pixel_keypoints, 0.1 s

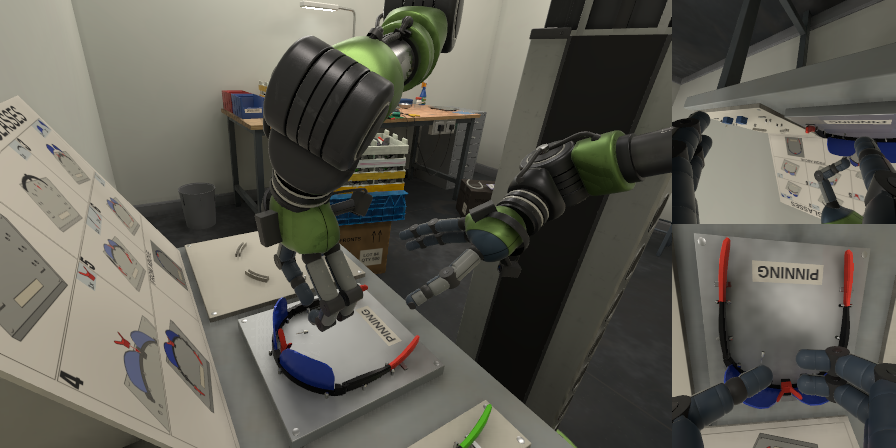R -23 101 397, 11 92 38, 59 24 -77, 18, tips 0 -18 128, 12 18 130, -12 18 130. L 113 60 506, -83 42 36, -14 47 -87, 126, tips 0 75 145, 12 -74 147, -12 -74 147. Base. Camera 313, 4 -90 -43

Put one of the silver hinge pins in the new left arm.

R467482508470617502484634525t500508496i500493497m500493497 L658509500580609500574521500 B500500500
